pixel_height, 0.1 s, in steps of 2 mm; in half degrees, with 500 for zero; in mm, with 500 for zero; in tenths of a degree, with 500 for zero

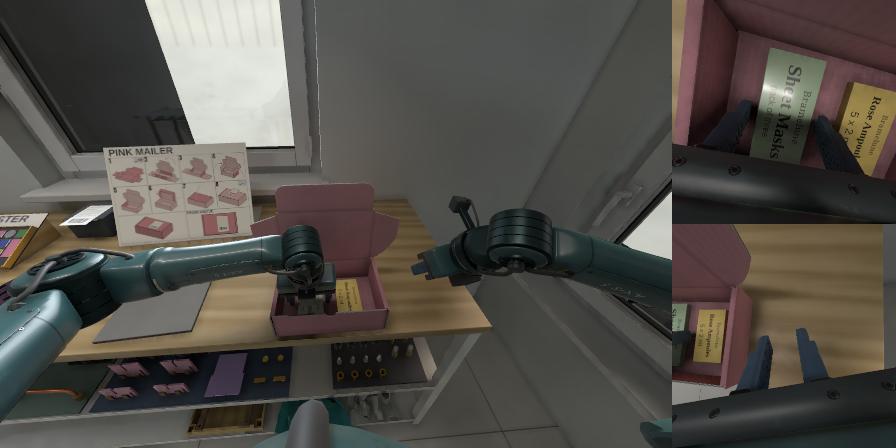R 186 345 333, -20 81 55, 95 1 33, 28. L -60 440 325, -3 97 26, 100 0 9, 70. Base. Camera 1205, 0 58 82, 100 0 0

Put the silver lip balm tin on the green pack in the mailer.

R423266430 L307285405 B500500500
